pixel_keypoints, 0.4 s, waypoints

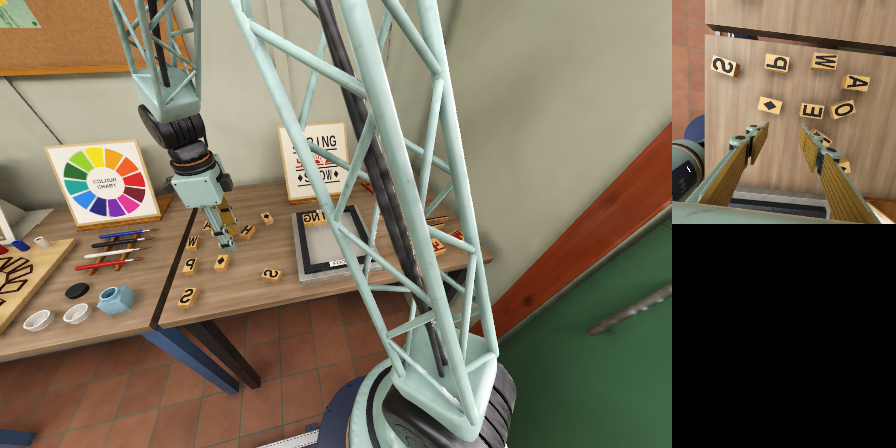R -322 39 693, 2 73 69, -19 -67 72, 62. Base. Head -29 43. Camera 584, 0 -73 -68

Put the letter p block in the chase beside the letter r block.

R341487449357549452363519456 B500500500 E501500
